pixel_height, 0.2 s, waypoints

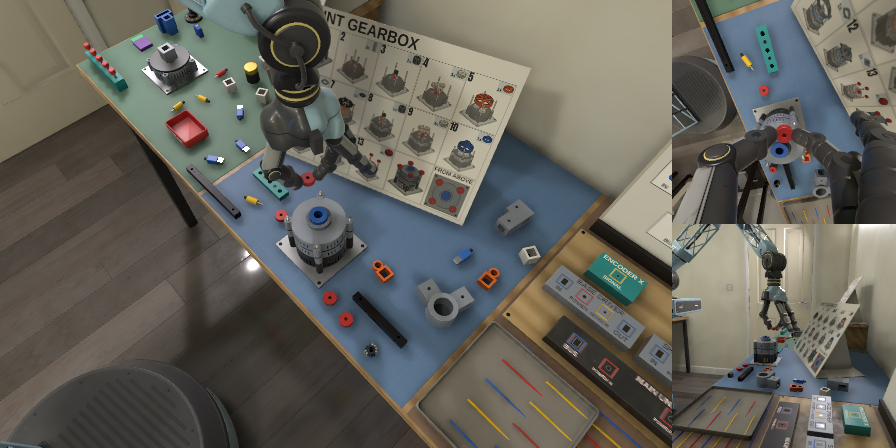R -60 588 451, -1 100 -1, 91 1 41, 17, tips 0 -21 176, 30 95 176, 0 20 178, -30 103 174. Camera 746, -2 86 52, 100 2 0

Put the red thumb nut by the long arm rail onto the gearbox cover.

R317176146501551499486t500509497m500486495r500506496
